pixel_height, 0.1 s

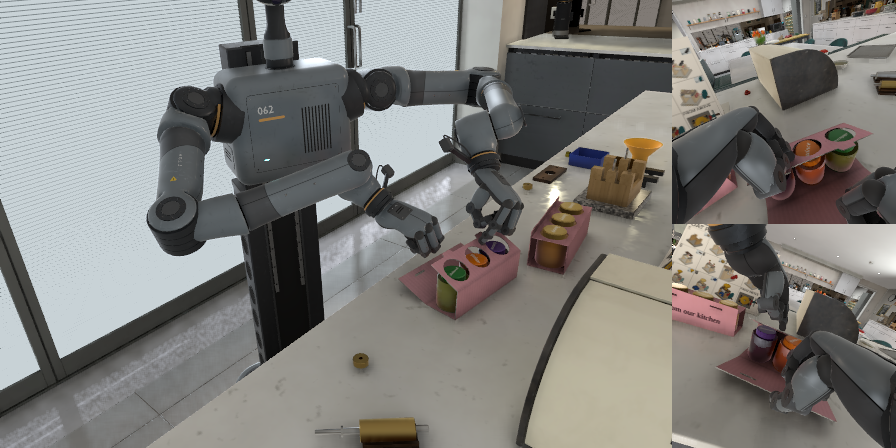R 170 537 919, 42 91 4, 63 -26 -73, 0, tips 17 23 124, 23 32 84, 6 35 77, -12 33 68. L 263 491 883, -31 91 -29, -66 2 75, 0, tips 23 -44 81, 23 -45 123, 6 -44 75, -13 -40 67. Base. Camera 587, -2 45 89, 100 5 0

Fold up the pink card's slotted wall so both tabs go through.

R432251050t500500500i500500501m500500500r500500501 L485238095500500500500t501501500i500496502m500500500r500500500 B500500500
